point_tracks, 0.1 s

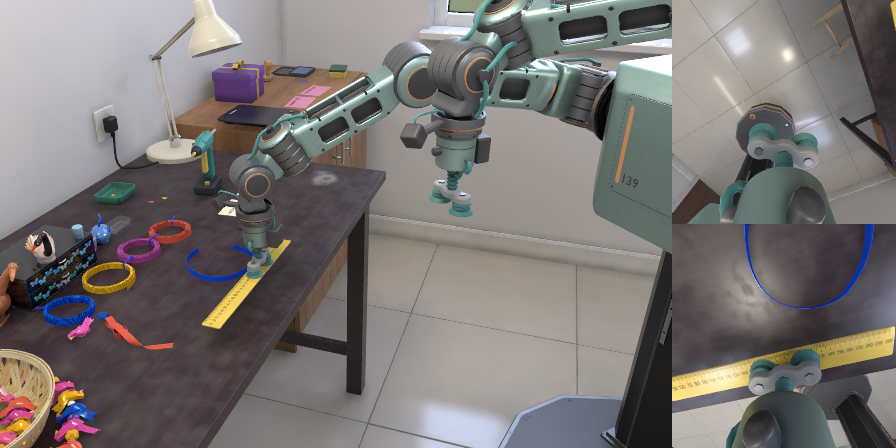R -145 87 1206, 1 89 46, 31 -44 84, 0. L 159 -26 884, 0 89 46, -45 -41 80, 40. Camera 673, 0 -89 -46
0: (254.1, 212.1, 1.151)
1: (256.6, 271.2, 1.198)
2: (260.9, 265.9, 1.214)
10: (456.8, 121.2, 0.829)
11: (437.0, 196.0, 0.908)
12: (462.5, 212.7, 0.860)

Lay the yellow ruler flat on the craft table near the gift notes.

0: (254.4, 211.7, 1.150)
1: (256.8, 270.9, 1.197)
2: (261.1, 265.6, 1.214)
10: (457.4, 120.9, 0.829)
11: (437.5, 195.7, 0.908)
12: (462.9, 212.3, 0.860)
